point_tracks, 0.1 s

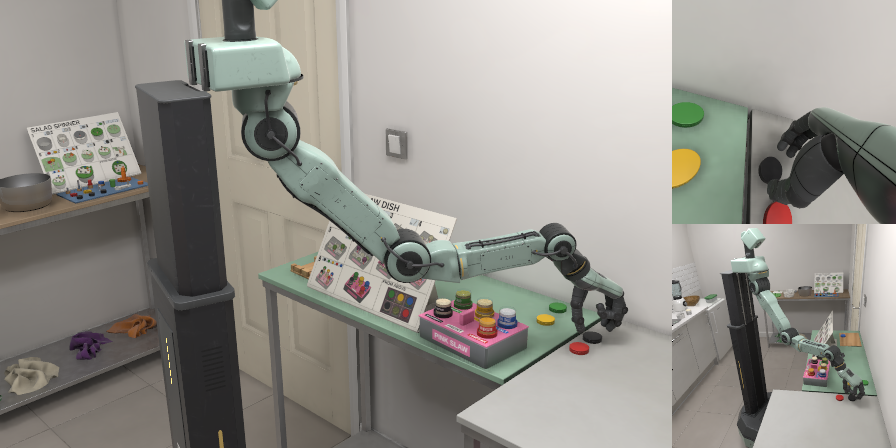R 617 239 1817, 3 94 33, 98 -10 18, 49, tips 19 22 148, 31 90 150, 8 91 150, -13 48 80. Base. Camera 891, -4 -94 -33
0: (597.4, 276.7, 1.778)
1: (580.0, 324.7, 1.811)
2: (606.6, 321.2, 1.824)
3: (0.019, 0.022, 0.148)
4: (0.031, 0.090, 0.150)
5: (0.008, 0.091, 0.150)
6: (-0.013, 0.048, 0.080)
base: (0.000, 0.000, 0.000)

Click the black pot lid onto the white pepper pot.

0: (595.9, 283.3, 1.787)
1: (578.8, 331.0, 1.820)
2: (605.3, 327.3, 1.833)
4: (0.031, 0.091, 0.150)
6: (-0.013, 0.048, 0.079)
